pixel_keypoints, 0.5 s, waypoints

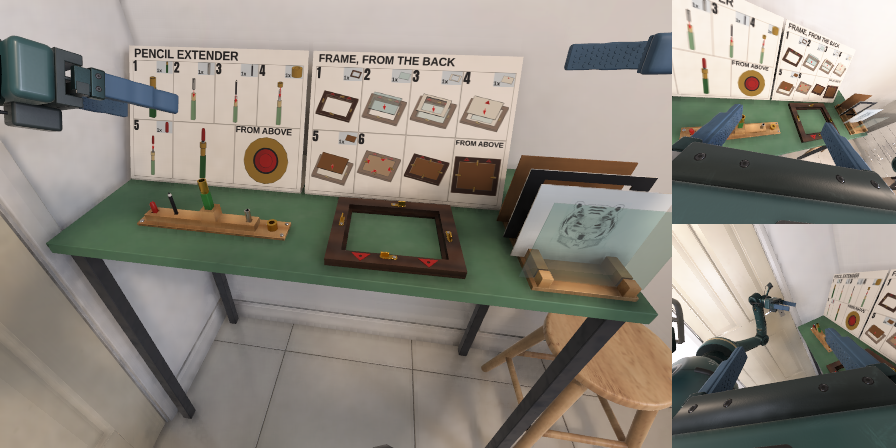R 207 -124 235, -97 -9 23, 25 -44 86, 110. L -236 -143 382, 55 -7 83, 83 15 -54, 110. Base. Camera 388, 0 -79 -61

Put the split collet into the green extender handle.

R915241501 L343340818433406838359404714
